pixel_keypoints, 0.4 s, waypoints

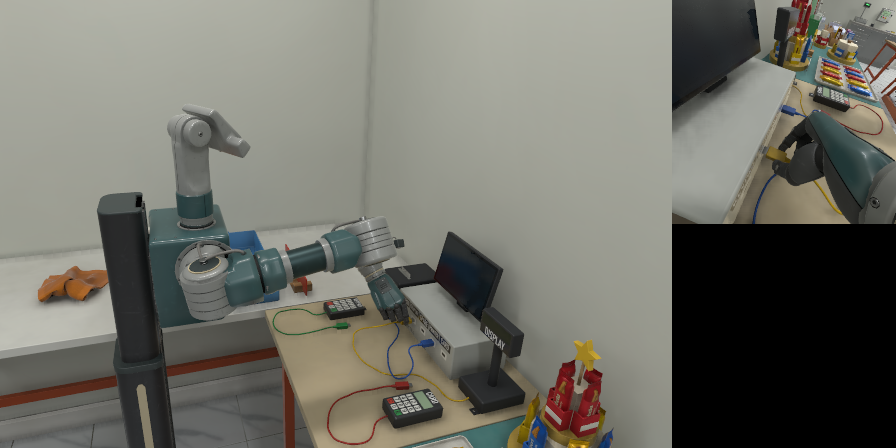R 185 261 1398, 36 81 46, 31 36 -88, 6, tips 15 31 124, 16 60 126, 7 44 66, -10 42 59, -21 41 53. Base. Camera 825, 2 -93 -38

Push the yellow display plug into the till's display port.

R552590500565637498568642503t505534485i507467483m500500498r500501498l500501499 B500500500
